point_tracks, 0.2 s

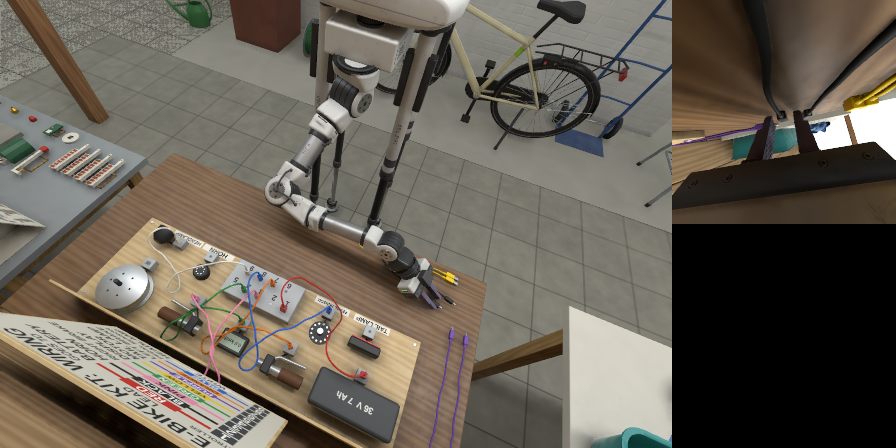R 287 224 897, 62 73 27, 56 -66 50, 27. Base. Camera 1658, 9 -56 -83
0: (410.1, 271.2, 0.864)
1: (429.6, 305.8, 0.885)
2: (436.0, 293.2, 0.909)
base: (0.000, 0.000, 0.000)

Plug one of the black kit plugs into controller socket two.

0: (409.6, 271.7, 0.867)
1: (430.9, 302.6, 0.895)
2: (433.6, 297.3, 0.905)
